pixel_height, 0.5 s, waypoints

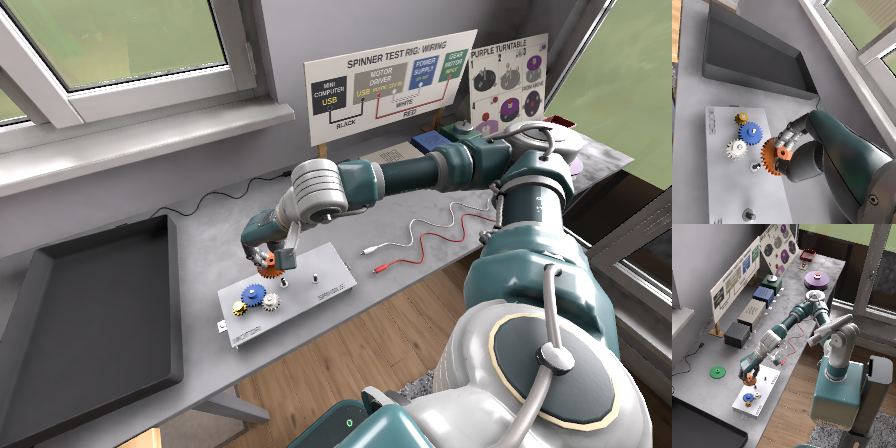R -130 445 276, 0 100 0, -98 0 21, 14, tips 15 33 124, 24 60 126, 6 64 125, -10 43 56, -22 42 51. Base. Camera 554, 0 77 64, 100 0 0

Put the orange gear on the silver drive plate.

R280276080500505500486t501510497i499495498m500495499r500500500l501499501 B500500500
